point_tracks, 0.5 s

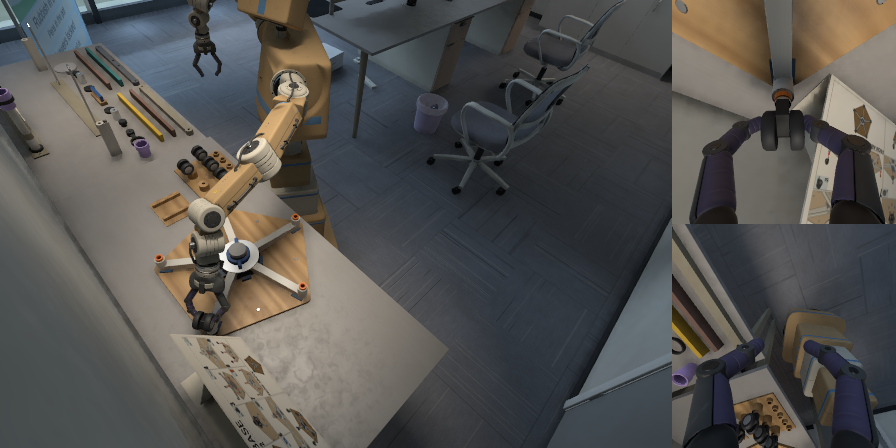R -576 -686 1653, -9 64 76, 94 -19 27, 46, tips 0 -31 146, 0 31 147. L -358 253 1005, -17 88 44, 98 20 -2, 39, tips 0 27 145, 0 -29 146. Base. Camera 1067, 9 -64 -76
0: (203.4, 45.5, 1.561)
1: (200.8, 72.8, 1.644)
2: (215.8, 71.6, 1.662)
3: (0.000, -0.031, 0.146)
4: (0.000, 0.031, 0.147)
10: (206.3, 279.1, 0.953)
11: (216.2, 316.7, 1.005)
12: (195.3, 312.4, 1.006)
13: (0.000, 0.027, 0.145)
14: (0.000, -0.029, 0.146)
base: (0.000, 0.000, 0.000)

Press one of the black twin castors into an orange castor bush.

0: (202.9, 45.7, 1.559)
1: (200.4, 73.0, 1.642)
2: (215.4, 71.8, 1.660)
10: (206.2, 278.7, 0.954)
11: (213.7, 315.6, 1.006)
12: (198.0, 312.3, 1.007)
13: (0.000, -0.008, 0.129)
14: (0.000, 0.022, 0.118)
